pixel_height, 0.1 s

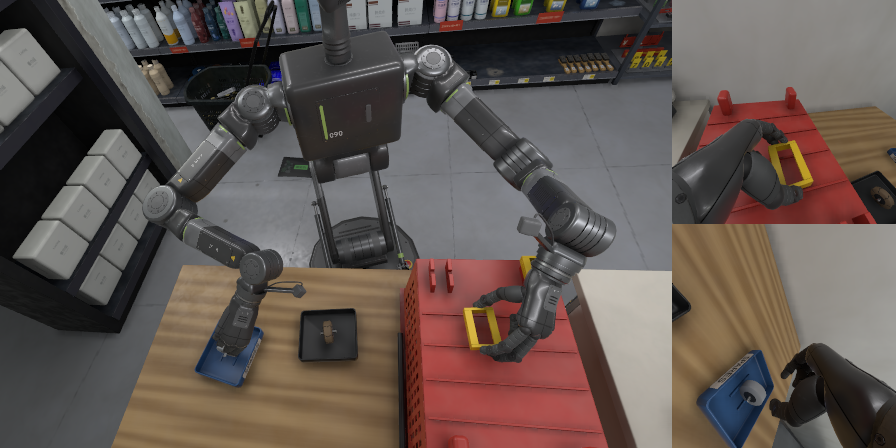R -347 789 261, -58 81 5, -8 0 -100, 20, tips 15 22 124, 15 71 125, 6 43 74, -10 41 66, -21 39 59. L 187 632 211, -64 77 1, 2 0 100, 65, tips 15 -8 125, 23 -88 125, 6 -88 125, -10 -42 56, -22 -41 51. Base. Camera 908, -10 80 59, 99 13 0

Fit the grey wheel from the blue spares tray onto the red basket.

R223341107500521500501t500500500i499500500m500501500r500500500l500500500 L484325277500500500485t504451487i498526497m500525494r500500500l501501500 B500500500
